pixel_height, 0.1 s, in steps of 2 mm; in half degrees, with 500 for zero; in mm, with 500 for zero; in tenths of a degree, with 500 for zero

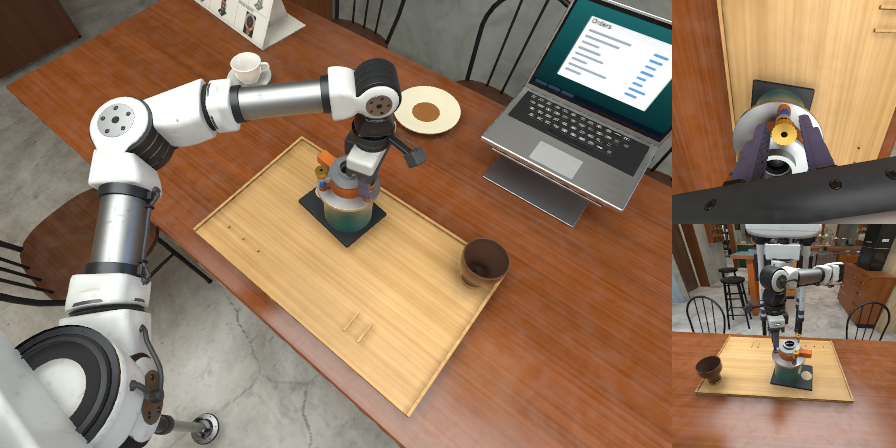R 50 607 449, 0 100 0, -43 0 -90, 33. Base. Camera 1537, -2 86 51, 100 2 0

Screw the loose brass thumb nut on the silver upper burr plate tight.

R367181465500440500500
